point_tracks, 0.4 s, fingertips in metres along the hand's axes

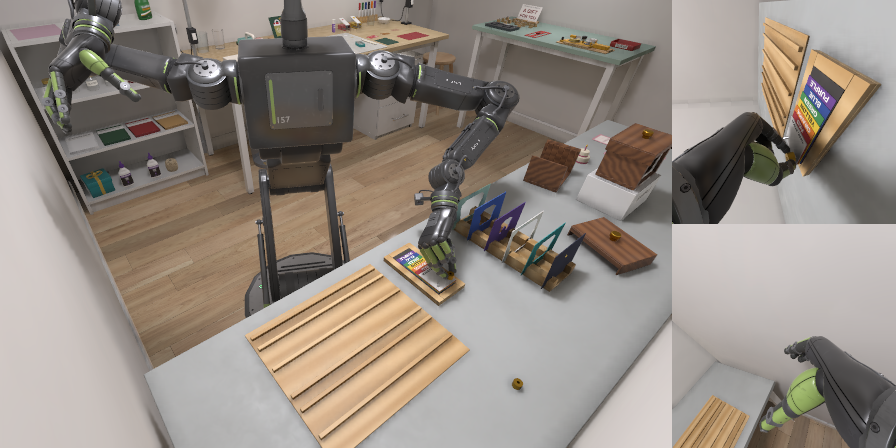R -404 -200 672, 56 83 0, -71 49 -50, 96, tips 15 -12 123, 21 106 124, 4 106 125, -13 107 122, -28 104 102. L 253 106 891, 42 91 2, 79 -38 48, 4, tips 16 -32 124, 16 -58 126, 6 -44 67, -10 -42 59, -22 -41 53. Base. Camera 683, 1 -77 -63
0: (59.5, 47.9, 0.672)
1: (132.2, 94.9, 0.701)
2: (63.3, 118.1, 0.643)
3 thumb: (0.015, -0.012, 0.123)
4 index: (0.021, 0.106, 0.124)
5 middle: (0.004, 0.106, 0.125)
6 ring: (-0.013, 0.107, 0.122)
7 little: (-0.028, 0.104, 0.102)
10: (424.3, 221.9, 0.888)
11: (449.8, 267.5, 0.897)
12: (443.0, 272.1, 0.885)
13 thumb: (0.016, -0.032, 0.124)
14 index: (0.016, -0.058, 0.126)
15 middle: (0.006, -0.044, 0.067)
16 ring: (-0.010, -0.042, 0.059)
17 little: (-0.022, -0.041, 0.053)
base: (0.000, 0.000, 0.000)

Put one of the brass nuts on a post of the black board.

0: (59.4, 48.1, 0.671)
1: (132.1, 95.0, 0.701)
2: (63.2, 118.2, 0.643)
10: (425.6, 218.5, 0.877)
11: (454.4, 263.1, 0.888)
12: (443.0, 270.7, 0.869)
13 thumb: (0.015, -0.022, 0.124)
14 index: (0.015, -0.070, 0.126)
15 middle: (0.006, -0.044, 0.070)
16 ring: (-0.010, -0.041, 0.062)
17 little: (-0.022, -0.041, 0.056)
